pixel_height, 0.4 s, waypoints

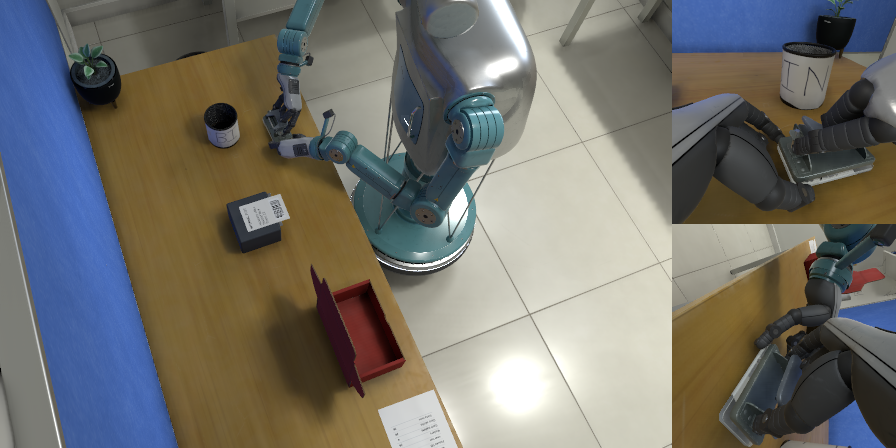R -68 1561 1052, -43 86 -27, 37 -10 -92, 43, tips 13 9 126, 15 89 126, 6 45 62. L -55 1584 1003, -29 71 65, 92 2 39, 34, tips 16 -13 125, 16 -80 125, 6 -45 63. Base. Camera 1600, 5 90 42, 100 -6 0

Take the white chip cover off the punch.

R279108103507498503486t504528496i502468497m500501497 L283137029500500500484t501473495i502527494m500500500 B500500500
